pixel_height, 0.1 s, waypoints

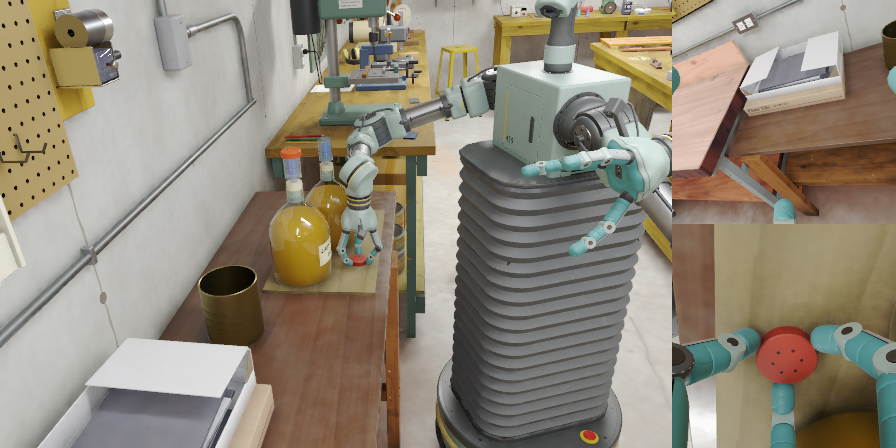R 17 714 1231, -3 100 1, -88 -4 47, 42, tips 0 -27 146, 26 14 147, -26 14 147. L 295 324 705, -96 25 -15, -18 -7 98, 142, tips 0 82 147, 71 -41 147, -71 -41 147. Base. Camera 740, -3 45 90, 100 6 0

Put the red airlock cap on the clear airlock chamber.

R358256027500500500499t500505500i501501500m500501500 L558194416500500500500 B500500500
